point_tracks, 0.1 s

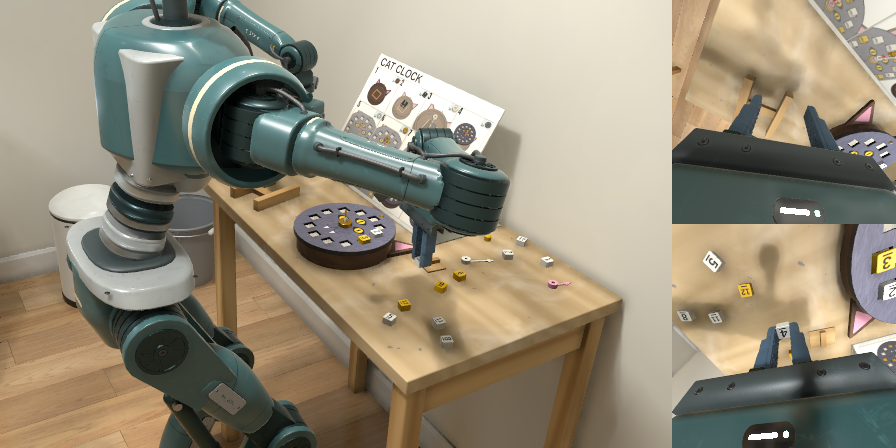R 152 57 1320, -4 88 48, -41 -45 79, 17. L -87 -160 1636, -5 88 47, 83 30 -46, 60. Base. Camera 1519, 4 -88 -47
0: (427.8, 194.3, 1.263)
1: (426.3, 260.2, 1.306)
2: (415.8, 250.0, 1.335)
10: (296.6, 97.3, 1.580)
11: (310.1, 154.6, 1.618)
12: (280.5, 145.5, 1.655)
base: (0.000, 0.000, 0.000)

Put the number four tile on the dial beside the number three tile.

0: (396.4, 179.6, 1.285)
1: (395.3, 244.2, 1.330)
2: (386.7, 236.6, 1.353)
